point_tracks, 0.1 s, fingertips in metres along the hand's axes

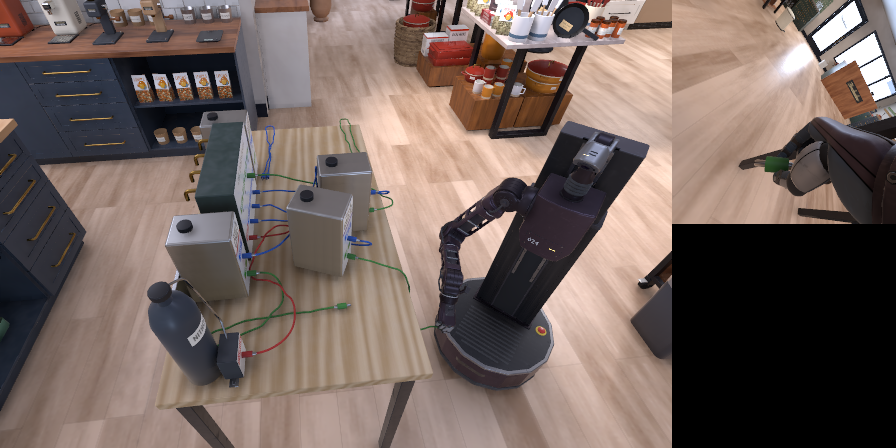R 392 386 1353, -21 69 69, 3 71 -70, 3, tips 8 28 103, 14 50 105, 6 38 53, -9 35 48, -18 35 43. Base. Camera 1830, 0 -70 -71
0: (455.0, 309.9, 1.270)
1: (440.1, 324.2, 1.361)
2: (441.6, 329.9, 1.344)
3 thumb: (0.008, 0.028, 0.103)
4 index: (0.014, 0.050, 0.105)
5 middle: (0.006, 0.038, 0.053)
6 ring: (-0.009, 0.035, 0.048)
7 little: (-0.018, 0.035, 0.043)
base: (0.000, 0.000, 0.000)

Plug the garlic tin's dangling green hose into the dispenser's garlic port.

0: (456.5, 306.6, 1.254)
1: (441.5, 321.6, 1.344)
2: (442.8, 326.5, 1.330)
3 thumb: (0.016, 0.056, 0.090)
4 index: (0.019, 0.022, 0.090)
5 middle: (0.006, 0.038, 0.054)
